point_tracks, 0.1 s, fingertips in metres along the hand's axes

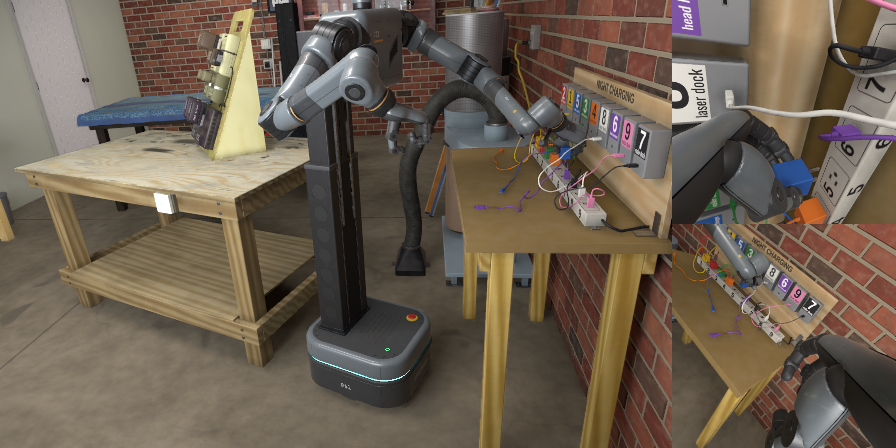R 180 -171 1129, 19 85 50, 96 -27 10, 20, tips 17 21 108, 26 71 109, 6 44 74, -13 40 66. L 763 -243 1592, 19 38 91, -97 -8 23, 25, tips 17 -23 124, 25 -66 125, 6 -65 125, -14 -42 57. Base. Camera 1438, -8 -92 -39
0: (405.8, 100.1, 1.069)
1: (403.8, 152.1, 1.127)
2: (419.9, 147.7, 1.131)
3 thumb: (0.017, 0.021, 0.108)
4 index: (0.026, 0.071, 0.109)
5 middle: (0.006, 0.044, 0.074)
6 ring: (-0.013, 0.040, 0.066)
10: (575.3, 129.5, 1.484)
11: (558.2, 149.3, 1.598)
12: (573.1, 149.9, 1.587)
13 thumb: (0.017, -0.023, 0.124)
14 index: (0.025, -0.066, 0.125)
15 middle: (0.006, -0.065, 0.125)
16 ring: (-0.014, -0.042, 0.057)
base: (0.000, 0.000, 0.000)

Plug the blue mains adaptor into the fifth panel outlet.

0: (409.1, 99.9, 1.070)
1: (406.9, 151.9, 1.128)
2: (422.8, 147.4, 1.132)
3 thumb: (0.017, 0.021, 0.107)
6 ring: (-0.013, 0.041, 0.066)
10: (574.6, 128.4, 1.498)
11: (559.5, 148.2, 1.610)
12: (569.3, 148.5, 1.604)
13 thumb: (0.022, -0.057, 0.112)
14 index: (0.023, -0.046, 0.118)
15 middle: (0.006, -0.050, 0.119)
16 ring: (-0.013, -0.042, 0.056)
base: (0.000, 0.000, -0.013)
